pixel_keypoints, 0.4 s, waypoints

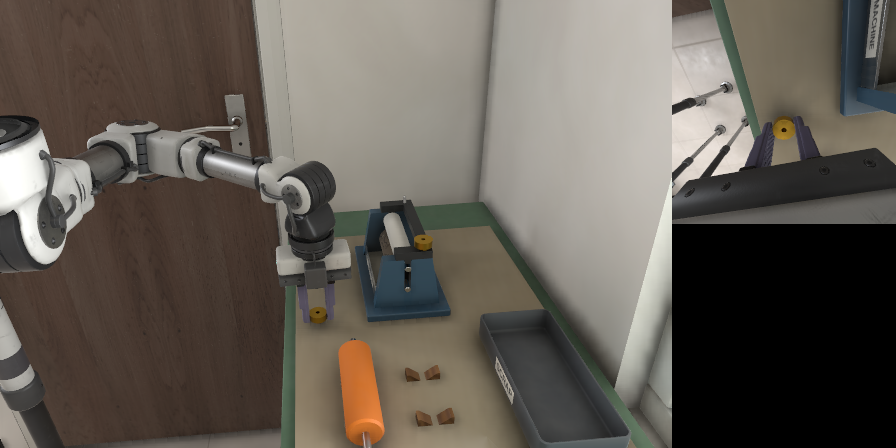R -30 144 875, 5 88 48, 99 -11 9, 28. Base. Camera 583, -5 -88 -48

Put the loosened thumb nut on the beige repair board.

R477549509461643510501639507 B500500500
